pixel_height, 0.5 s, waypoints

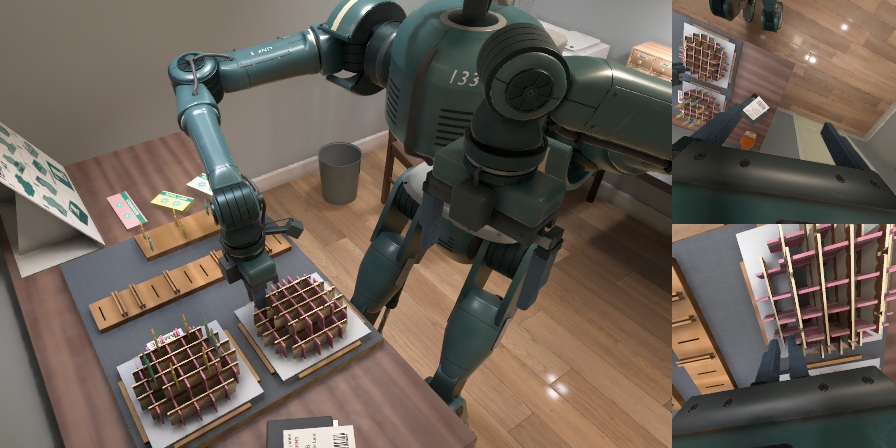R -135 705 647, 6 100 4, 57 0 -82, 12. L 145 389 404, 0 100 0, 69 0 -73, 110. Base. Camera 771, 0 64 77, 100 0 0

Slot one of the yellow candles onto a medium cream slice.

R250261141499511501500 L475263382 B500500500
